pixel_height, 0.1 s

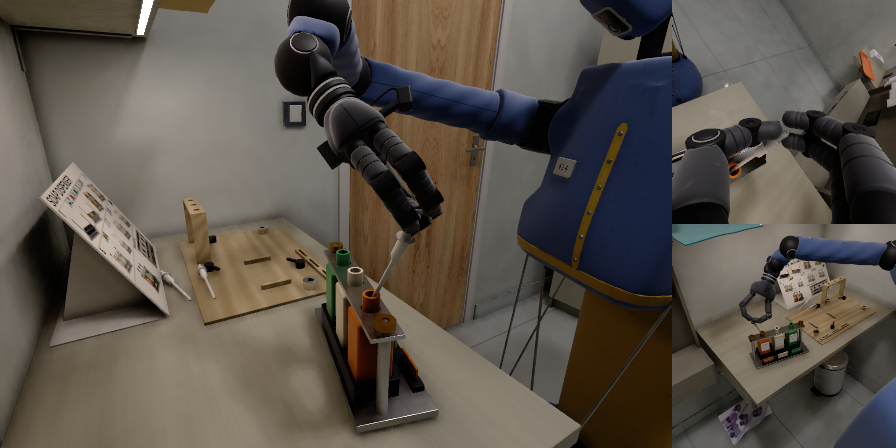R 100 127 382, 54 67 -51, -22 -47 -85, 0, tips 0 -13 158, 15 7 159, -15 8 161. Base. Camera 401, 0 31 95, 100 0 0

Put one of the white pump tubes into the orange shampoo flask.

R404222270500500500501t500501500i500501500m500496498 B500500500
